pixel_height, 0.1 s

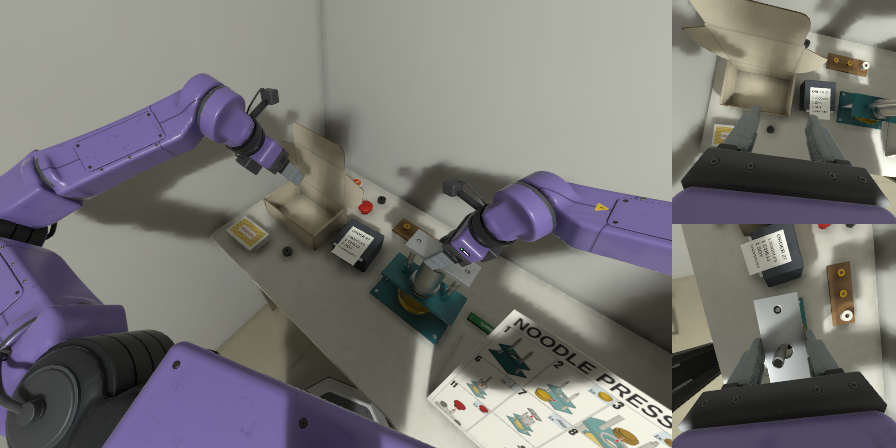R 216 447 275, -22 94 24, 68 -3 74, 56. L -112 370 441, 34 87 37, 74 0 -67, 64. Base. Camera 694, 0 79 62, 100 0 0

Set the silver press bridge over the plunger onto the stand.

R438253240500500500490 L285170324 B500500500
